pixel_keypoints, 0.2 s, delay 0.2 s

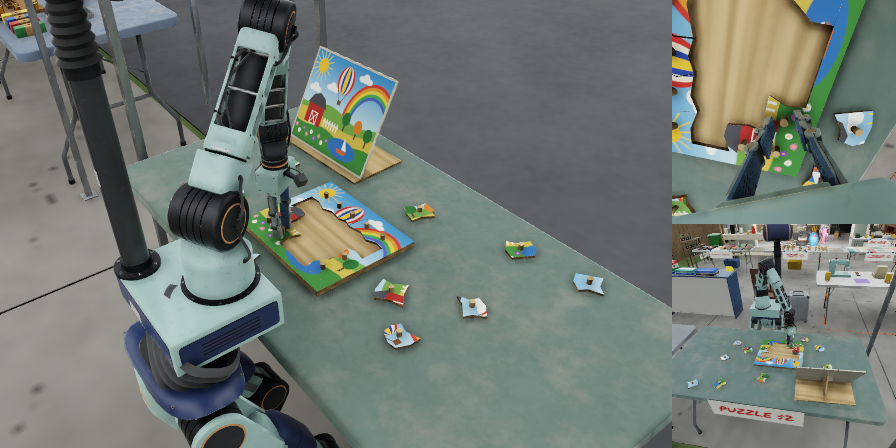R -138 3 1649, 4 80 59, -40 56 -73, 34. Base. Camera 1019, -3 -80 -59

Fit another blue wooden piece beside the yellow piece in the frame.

R439431492448482493438499492
